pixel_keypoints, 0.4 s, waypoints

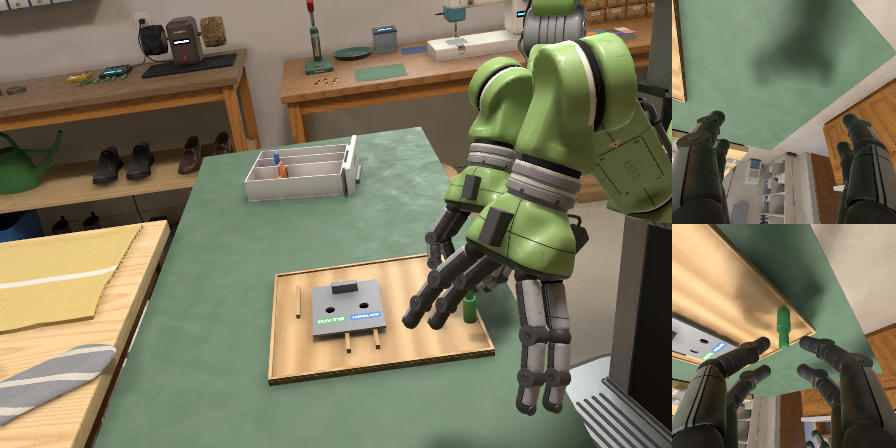R 175 73 825, -20 98 5, 79 19 -58, 32, tips 19 -22 146, 18 25 146, -18 23 146, -18 -24 146. L 131 119 565, -30 93 19, 53 33 -78, 126, tips 18 74 147, 18 -74 147, -18 -75 147, -18 74 147. Base. Camera 551, -13 -88 -46

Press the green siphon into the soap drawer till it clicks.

R645459501613583496640594505t500508500i500495500m500494500r500506500 L687509500702754500589636500t500500500i500500500m500500500r500500500 B500500500
